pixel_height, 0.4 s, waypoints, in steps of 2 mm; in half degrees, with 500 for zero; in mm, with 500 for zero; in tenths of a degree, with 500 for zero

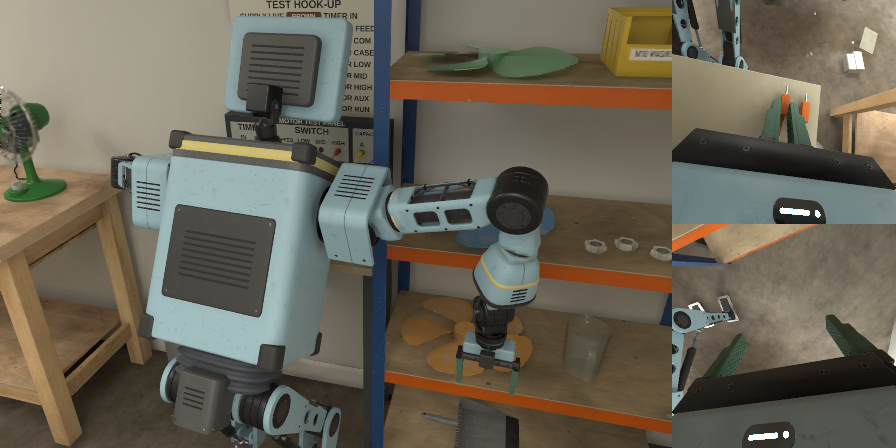R 330 898 964, 1 100 -1, 93 -1 -37, 110. L -432 771 1524, -22 74 -64, -95 -1 31, 11. Base. Camera 1611, -1 44 90, 100 3 0

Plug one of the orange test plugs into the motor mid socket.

R484381357500501499500 L207219450500481500489 B500501500
